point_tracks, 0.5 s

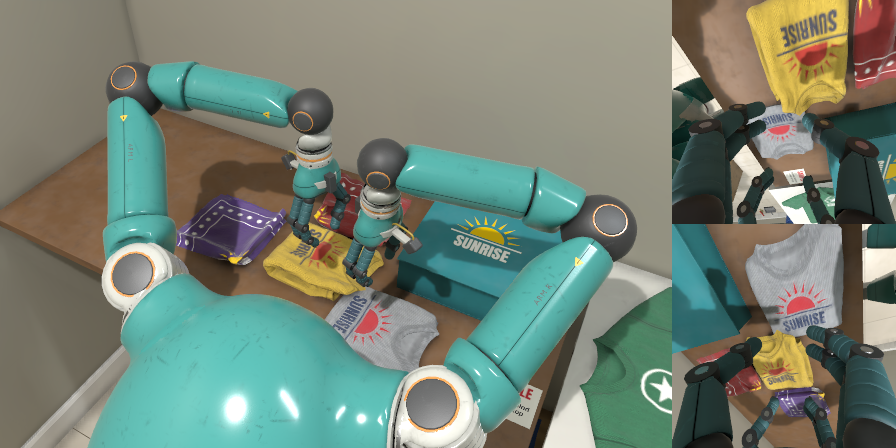R 68 67 1027, 1 64 77, -71 55 -45, 49, tips 0 -34 145, 12 32 147, -12 32 147. L -24 10 1090, 7 79 61, 75 -45 49, 40, tips 0 29 145, 12 -28 147, -12 -28 146. Base. Camera 897, 0 -74 -68
0: (378.4, 216.4, 0.935)
1: (389.0, 251.1, 1.042)
2: (361.4, 274.6, 1.011)
3: (0.000, -0.034, 0.145)
4: (0.012, 0.032, 0.147)
5: (-0.012, 0.032, 0.147)
10: (315.7, 172.2, 1.017)
11: (334.1, 220.9, 1.105)
12: (308.6, 236.0, 1.075)
13: (0.000, 0.029, 0.145)
14: (0.012, -0.028, 0.147)
15: (-0.012, -0.028, 0.146)
base: (0.000, 0.000, 0.000)

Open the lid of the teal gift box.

0: (380.8, 218.8, 0.939)
1: (397.0, 243.1, 1.051)
2: (372.8, 272.0, 1.026)
4: (0.012, 0.033, 0.147)
5: (-0.012, 0.033, 0.147)
10: (315.8, 172.2, 1.017)
11: (334.2, 221.0, 1.105)
12: (308.7, 236.1, 1.075)
